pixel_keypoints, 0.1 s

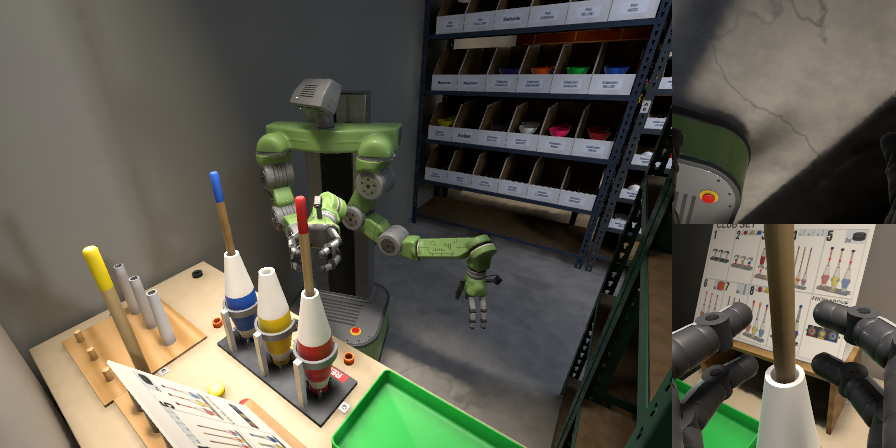R -52 74 705, -14 46 -88, -99 -1 15, 35, tips 18 -26 147, 18 25 147, -18 26 147, -18 -26 147. L 471 302 1184, 4 89 45, 1 45 -89, 126, tips 18 74 147, 18 -74 147, -18 -74 147, -18 74 147. Base. Camera 1341, -5 -89 -45

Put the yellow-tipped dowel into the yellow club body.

R470483485477523487448524482t500497500i500504500m500503500r500497500 L636585500639648500624606500
